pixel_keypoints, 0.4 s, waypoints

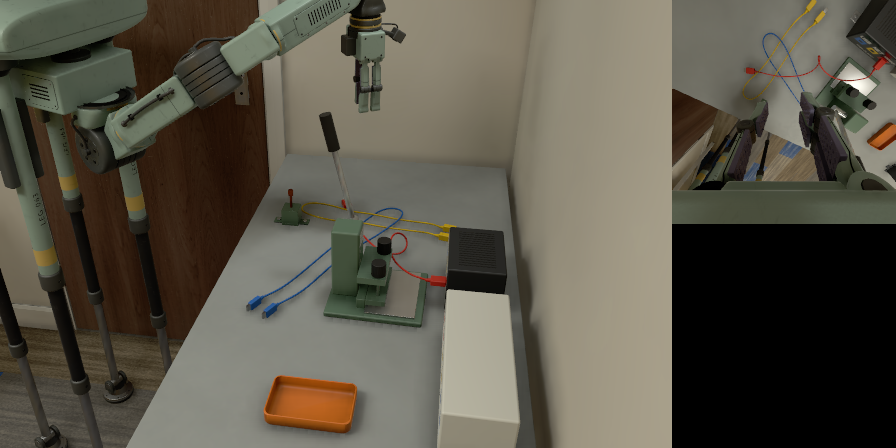R 60 -262 1394, 1 86 51, 35 48 -81, 40. Base. Camera 815, -1 -86 -51

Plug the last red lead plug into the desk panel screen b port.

R518244555518318552518333552 B500500500
